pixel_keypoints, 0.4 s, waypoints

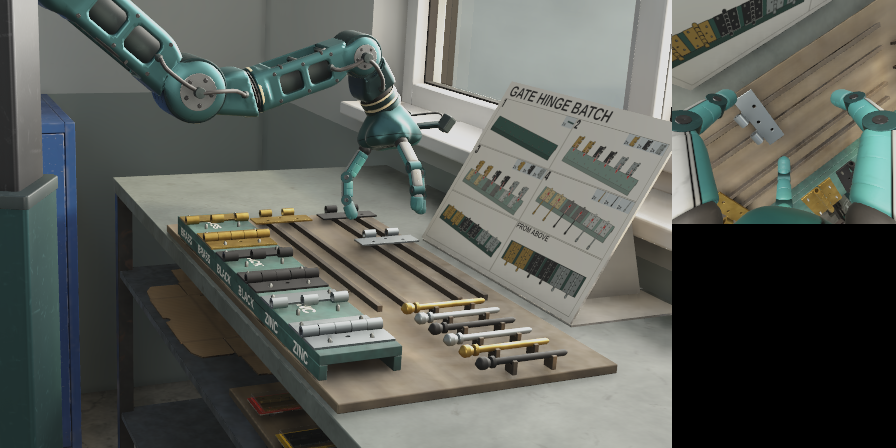R 93 -28 1602, 9 99 -5, -60 2 -80, 120, tips 0 -68 152, 59 34 153, -60 34 152. Base. Camera 476, 5 -96 -26

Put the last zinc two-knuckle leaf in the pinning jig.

R549404508582515508530519507t500499500i500500500m500500500 B500500500
